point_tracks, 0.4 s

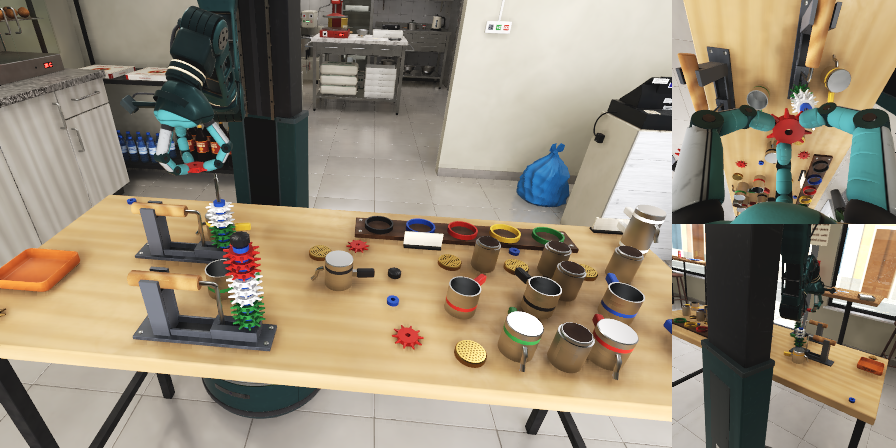R -266 -100 726, -3 86 50, 47 -43 77, 34, tips 0 -20 135, 24 14 136, -24 14 136. Base. Camera 521, 3 -86 -51
0: (182.2, 104.6, 0.665)
1: (181.6, 174.6, 0.705)
2: (203.3, 165.3, 0.747)
3: (0.000, -0.020, 0.135)
4: (0.024, 0.014, 0.136)
5: (-0.024, 0.014, 0.136)
base: (0.000, 0.000, 0.000)

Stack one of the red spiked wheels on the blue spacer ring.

0: (207.3, 94.1, 0.694)
1: (208.0, 160.5, 0.740)
2: (222.9, 154.6, 0.769)
3: (0.000, -0.019, 0.134)
4: (0.020, 0.012, 0.134)
5: (-0.020, 0.012, 0.134)
